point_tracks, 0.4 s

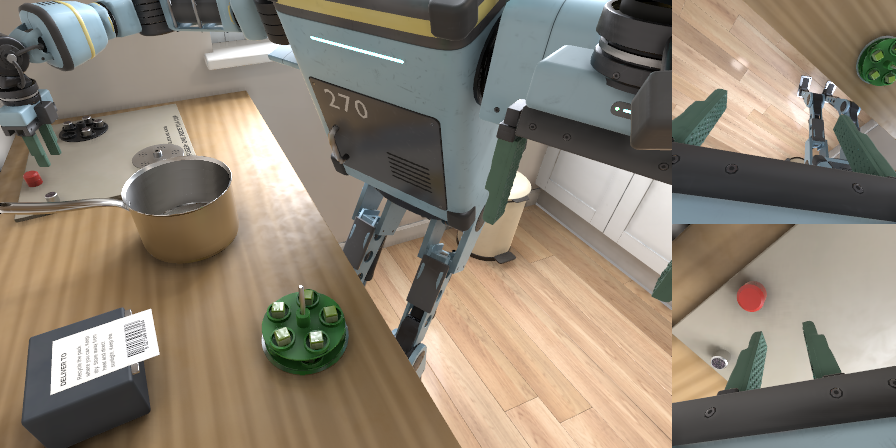R -604 -145 876, -2 76 64, -5 -64 76, 38. L 173 11 303, 1 77 64, -74 -42 52, 110. Base. Camera 506, -1 -77 -64
0: (21.4, 99.4, 0.799)
1: (40.8, 161.3, 0.854)
2: (54.1, 147.0, 0.898)
10: (652.7, 73.0, 0.226)
11: (489.8, 202.6, 0.336)
12: (678.4, 282.4, 0.269)
base: (0.000, 0.000, 0.000)

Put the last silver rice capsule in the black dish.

0: (11.3, 118.6, 0.737)
1: (34.5, 184.2, 0.791)
2: (49.2, 167.7, 0.836)
10: (653.3, 72.4, 0.226)
11: (490.0, 202.2, 0.336)
12: (678.6, 282.0, 0.269)
